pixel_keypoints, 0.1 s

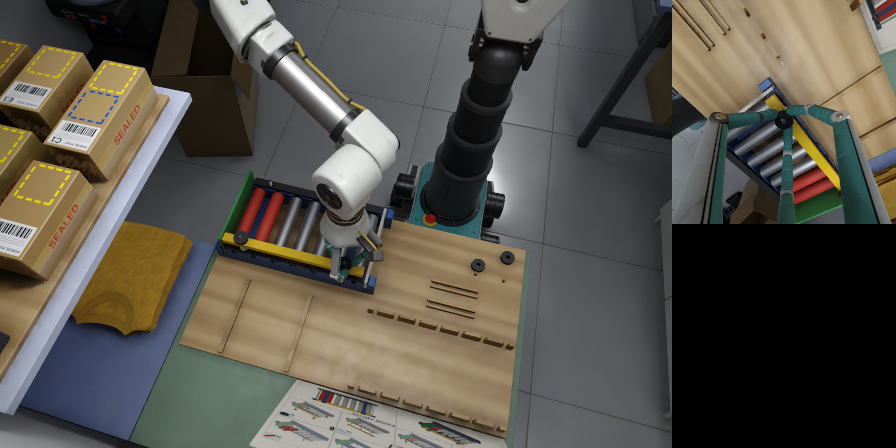R 18 79 959, 2 49 87, -99 12 -5, 21, tips 0 -17 198, 16 1 198, -11 14 199. Base. Camera 1765, -2 -49 -87

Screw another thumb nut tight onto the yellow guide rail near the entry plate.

R507515500512556500503558501t500506498i490500497m506491497
